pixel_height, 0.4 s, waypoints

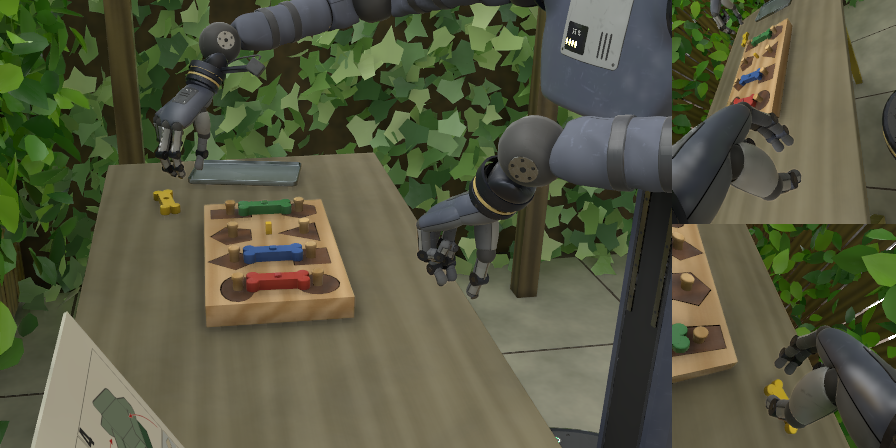R -251 507 1397, 0 100 -4, -60 -4 -80, 34, tips 15 22 124, 24 71 125, 6 72 126, -10 41 66, -21 39 60. L 154 480 929, 0 100 0, 61 -1 -79, 30, tips 14 -25 125, 24 -69 126, 7 -69 125, -10 -40 66, -21 -39 59. Base. Camera 594, 0 40 92, 100 -1 0

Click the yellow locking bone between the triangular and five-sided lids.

R164172065501552501499t500500500i500500500m500500500r500500499l500500500 L459279113500500500499t500499500i500500500m500500500r500500500l500500500 B500500500
